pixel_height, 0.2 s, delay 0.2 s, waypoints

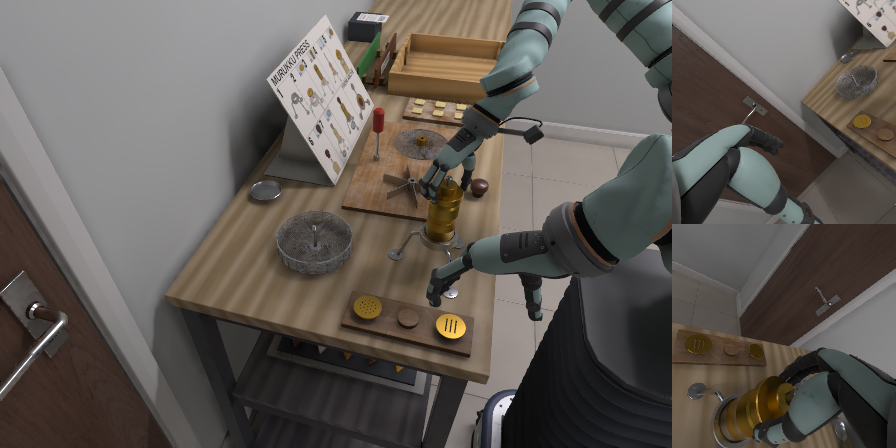R 191 518 642, 1 100 0, -90 1 -43, 53, tips 13 5 105, 17 71 105, 3 72 105. L 150 390 299, 0 100 0, 96 0 -28, 81, tips 13 10 103, 18 -89 104, 3 -90 105. Base. Camera 709, -1 68 73, 100 2 0

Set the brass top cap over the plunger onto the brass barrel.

R446194183500500501486t501518499i500490499m500493499 L485301319500500500500 B500500500
